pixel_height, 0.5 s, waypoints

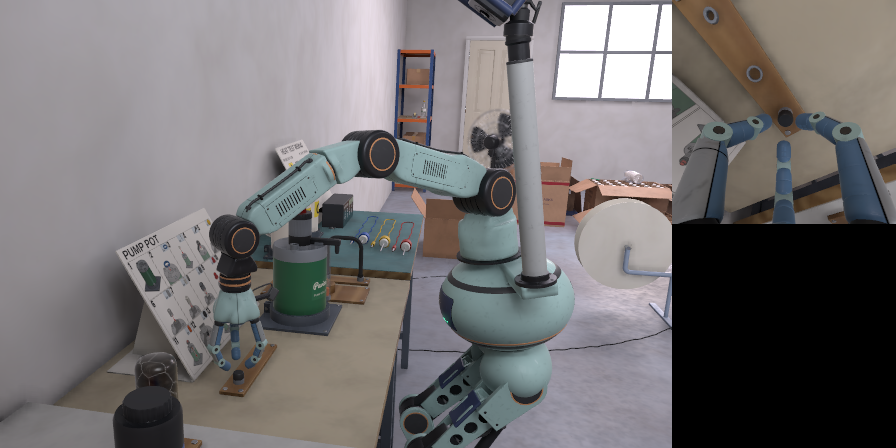R -185 525 1015, 0 100 0, 25 0 -97, 32, tips 0 -24 146, 21 12 147, -21 12 147. Base. Camera 582, 0 24 97, 100 -2 0

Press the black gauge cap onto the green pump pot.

R237367039500500500501t500500500i500500500m500500500 B500500500
